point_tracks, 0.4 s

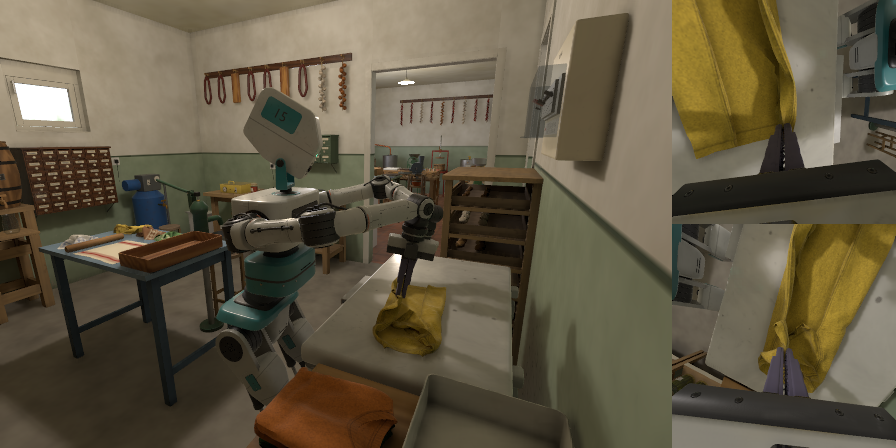R 190 200 963, -15 96 24, 97 18 -14, 4. L 259 193 1241, -29 89 34, -89 -38 26, 3. Base. Camera 1388, -1 -97 -24
0: (408.3, 252.9, 0.934)
1: (396.0, 290.6, 0.964)
2: (404.1, 292.4, 0.961)
10: (416.0, 246.7, 1.200)
11: (401.2, 273.2, 1.244)
12: (407.0, 275.8, 1.238)
base: (0.000, 0.000, 0.000)

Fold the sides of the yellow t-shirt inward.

0: (424.2, 262.7, 0.928)
1: (410.6, 301.0, 0.953)
2: (419.1, 302.3, 0.954)
10: (421.7, 250.2, 1.195)
11: (404.4, 275.3, 1.241)
12: (410.7, 278.6, 1.235)
